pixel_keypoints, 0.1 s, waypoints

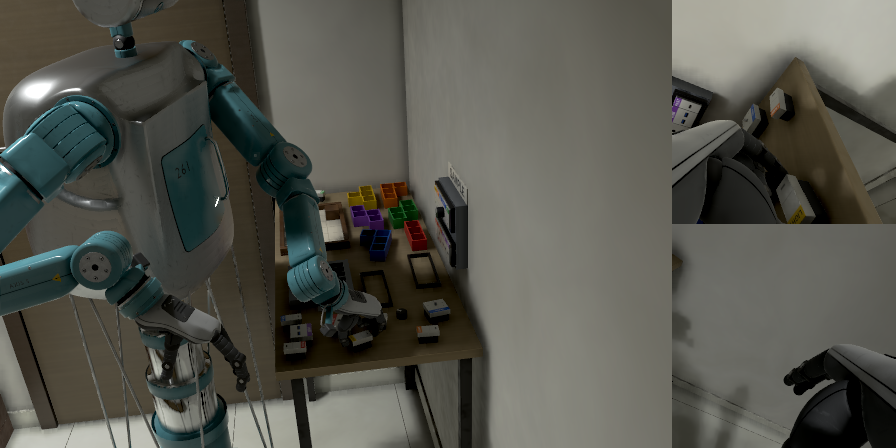R -190 218 987, 8 90 43, 97 2 -23, 96, tips 15 -12 123, 21 106 124, 4 106 125. L 50 229 1398, -3 75 66, -92 24 -32, 33, tips 15 -14 124, 15 -80 125, 6 -43 74. Base. Camera 841, -8 -90 -43

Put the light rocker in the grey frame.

R354619500 L527606500517668503530662497t500489499i500511499m500500499 B500500500
